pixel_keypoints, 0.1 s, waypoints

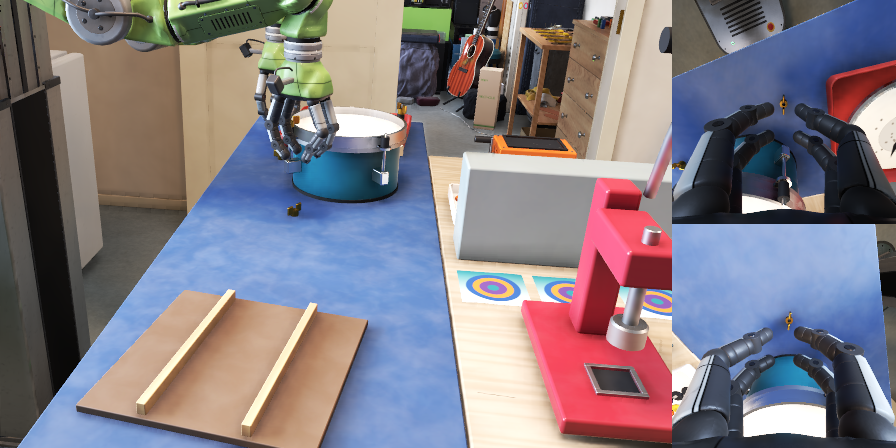R -57 -122 1129, -4 92 40, -88 -22 42, 22, tips 18 -19 146, 18 19 147, -18 19 147, -18 -19 146. L -118 -229 1419, -5 92 40, 43 -34 84, 22, tips 18 19 146, 18 -19 146, -18 -19 147, -18 19 146. Base. Camera 459, 4 -92 -40

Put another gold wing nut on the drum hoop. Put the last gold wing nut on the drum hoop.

R457337521467445518444436521i500500500m500500500r500500500 L443280513448362514437369510i500499500r500500500 B500501500
